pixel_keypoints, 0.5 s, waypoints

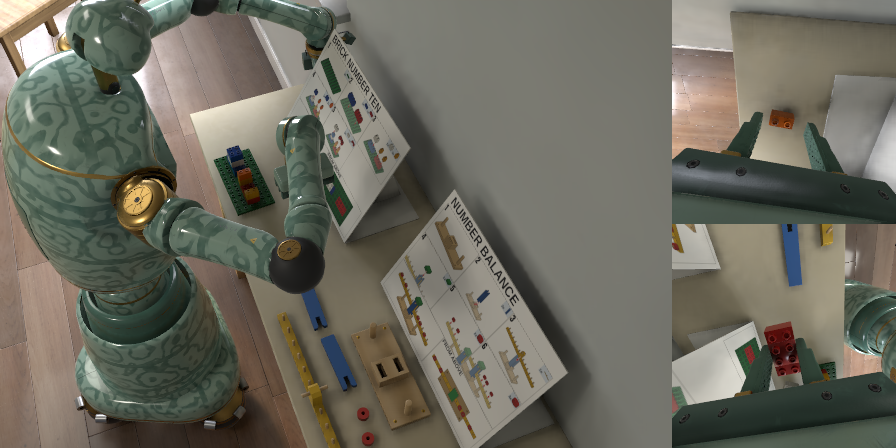R -61 -39 1511, 2 59 81, -92 33 -22, 31. L -39 -371 1944, 2 59 81, 20 79 -58, 55. Base. Camera 1374, -2 -60 -80

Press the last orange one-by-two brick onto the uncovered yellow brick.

R467415500474468498466472502 L483248508487313508482285508 B500500500
